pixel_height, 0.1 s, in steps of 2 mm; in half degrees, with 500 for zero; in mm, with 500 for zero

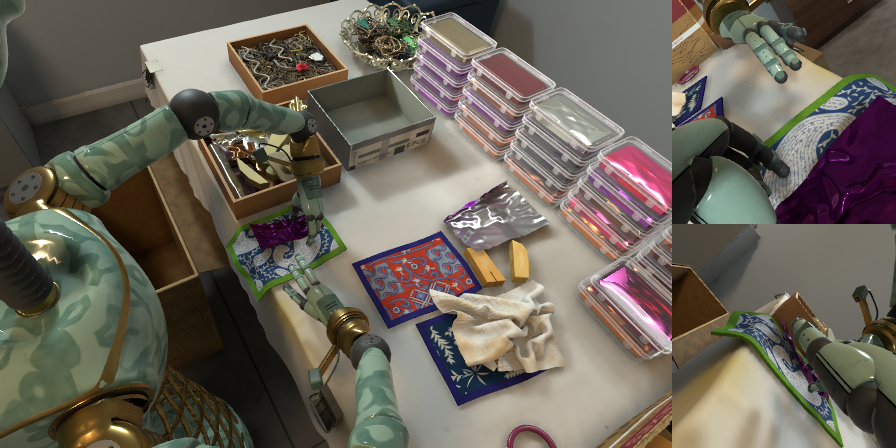R 5 720 364, -12 92 36, -46 -38 80, 24, tips 47 87 62, 22 118 85, 3 128 86. L -23 713 524, -18 98 -11, -50 0 87, 36, tips 13 -4 104, 13 -69 105, 5 -36 62. Camera 1476, 5 79 61, 100 -6 0

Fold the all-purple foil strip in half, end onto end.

R313306378t499500500i500502497m500500500 L301229382500500500478t501484499i501514498m500500498
